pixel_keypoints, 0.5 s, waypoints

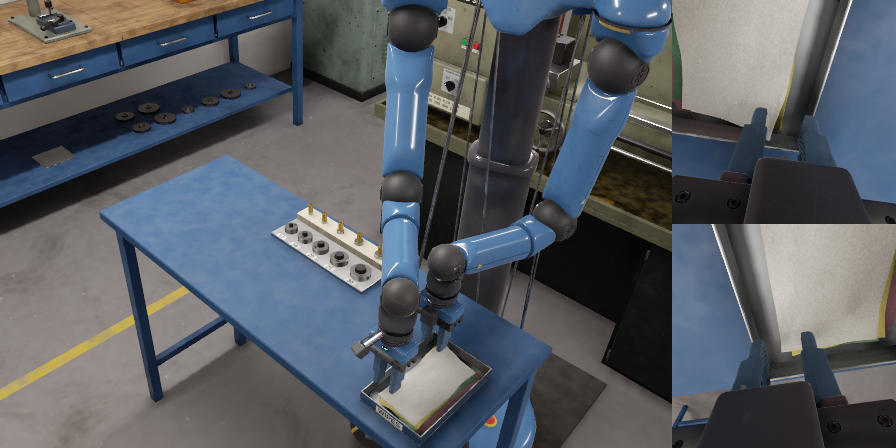R 107 326 1401, -7 84 54, 72 42 -55, 32. L 219 257 1496, -2 80 60, -72 -42 55, 32. Base. Camera 1141, 3 -80 -59

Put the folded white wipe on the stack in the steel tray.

R557660494540714494559735494 L603604495587655495606673495 B500500500
